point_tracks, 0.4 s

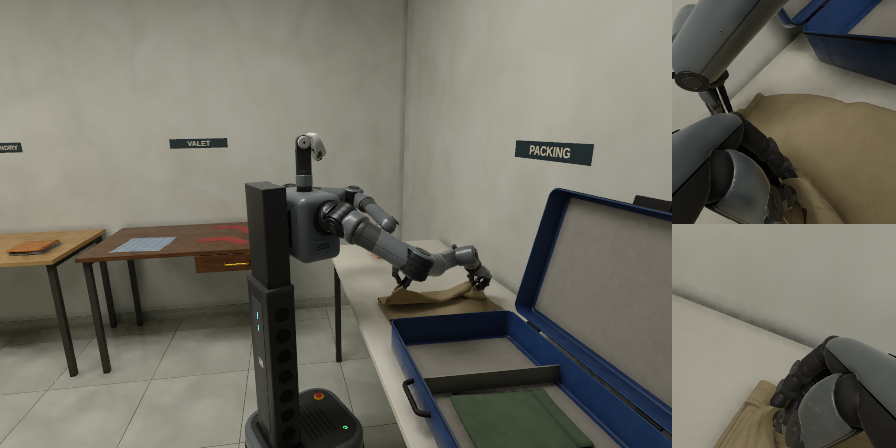R 581 252 1616, -9 77 63, 97 -7 22, 0, tips 16 45 120, 25 60 125, 6 61 124, -13 56 121. L 260 237 1501, 1 97 23, -100 0 6, 0, tips 17 -45 121, 25 -59 125, 6 -58 124, -13 -51 121. Base. Camera 723, -2 -97 -25
0: (481.9, 262.5, 1.541)
1: (470.3, 282.8, 1.614)
2: (474.6, 282.3, 1.619)
3: (0.016, 0.045, 0.120)
4: (0.025, 0.060, 0.125)
5: (0.006, 0.061, 0.124)
6: (-0.013, 0.056, 0.121)
10: (402.0, 254.3, 1.474)
11: (398.5, 283.5, 1.502)
12: (403.7, 283.5, 1.501)
13: (0.017, -0.045, 0.121)
14: (0.025, -0.059, 0.125)
15: (0.006, -0.058, 0.124)
16: (-0.013, -0.051, 0.121)
base: (0.000, 0.000, 0.000)

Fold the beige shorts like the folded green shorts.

0: (484.3, 266.8, 1.525)
1: (472.2, 286.7, 1.599)
2: (476.4, 286.3, 1.604)
3: (0.021, 0.071, 0.106)
4: (0.023, 0.039, 0.115)
5: (0.006, 0.051, 0.120)
10: (404.4, 261.9, 1.453)
11: (400.8, 291.6, 1.477)
12: (406.1, 291.8, 1.476)
13: (0.021, -0.071, 0.107)
14: (0.023, -0.037, 0.115)
15: (0.006, -0.047, 0.119)
16: (-0.013, -0.052, 0.121)
